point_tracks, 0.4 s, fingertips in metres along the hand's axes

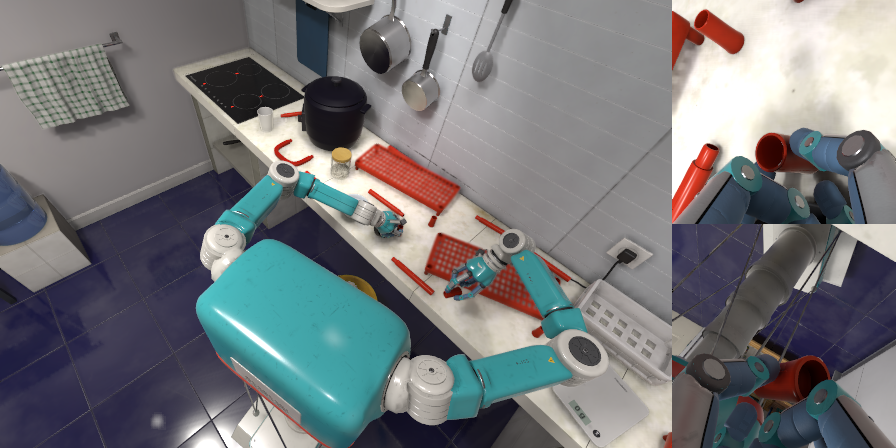R 346 192 969, -60 65 46, 36 74 -58, 19, tips 0 -13 123, -17 0 79, 0 20 128, -33 0 123. L 236 15 1255, 67 25 70, 36 72 -59, 17, tips 0 14 124, -17 0 79, 0 -17 127, -36 0 123. Base. Camera 1021, 6 -63 -78
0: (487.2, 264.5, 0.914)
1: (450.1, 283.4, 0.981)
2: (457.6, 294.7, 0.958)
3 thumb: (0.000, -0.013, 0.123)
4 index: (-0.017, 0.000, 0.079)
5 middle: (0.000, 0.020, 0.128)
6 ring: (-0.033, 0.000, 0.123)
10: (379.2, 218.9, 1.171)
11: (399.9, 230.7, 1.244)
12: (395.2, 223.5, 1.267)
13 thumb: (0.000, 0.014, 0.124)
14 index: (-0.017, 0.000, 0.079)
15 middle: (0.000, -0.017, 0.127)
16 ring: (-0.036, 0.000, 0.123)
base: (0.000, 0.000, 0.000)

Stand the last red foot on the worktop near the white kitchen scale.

0: (487.2, 264.5, 0.914)
1: (451.5, 285.5, 0.976)
2: (456.1, 292.5, 0.962)
3 thumb: (0.000, -0.010, 0.122)
5 middle: (0.000, 0.015, 0.126)
10: (382.6, 223.7, 1.164)
11: (401.6, 233.5, 1.244)
12: (398.8, 229.0, 1.257)
13 thumb: (0.000, 0.010, 0.121)
15 middle: (0.000, -0.013, 0.125)
16 ring: (-0.032, 0.000, 0.123)
